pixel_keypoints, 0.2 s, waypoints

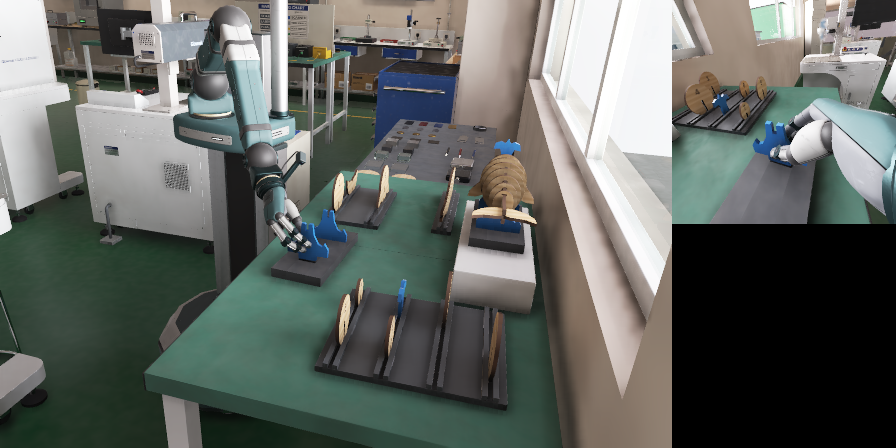R -64 38 1107, 66 75 4, -33 34 -88, 2, tips 15 39 125, 21 56 126, 4 56 126. Base. Camera 541, 3 -92 -40

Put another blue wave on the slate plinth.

R431463502470525499467529504t500506498i500496499m500498499 B500500500
